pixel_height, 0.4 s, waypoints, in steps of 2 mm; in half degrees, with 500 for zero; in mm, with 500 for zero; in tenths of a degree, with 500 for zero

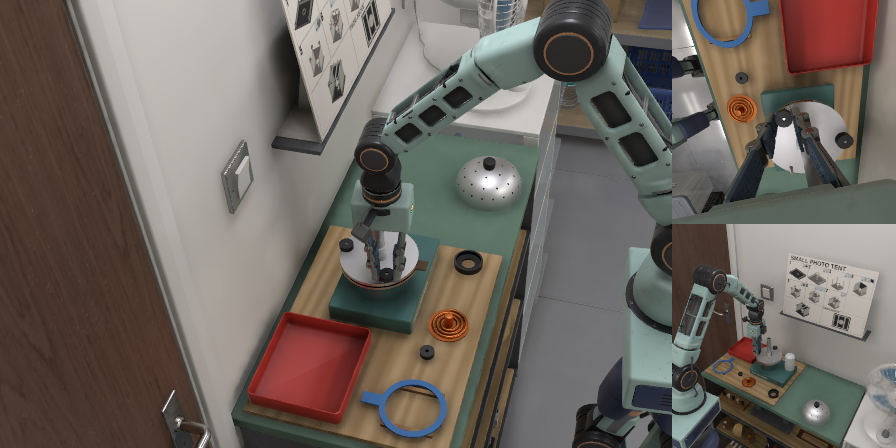R -9 1183 1086, 0 100 0, -98 0 19, 25. Base. Camera 2188, -6 70 71, 100 8 0

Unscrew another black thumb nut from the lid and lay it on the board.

R386268502501397499475
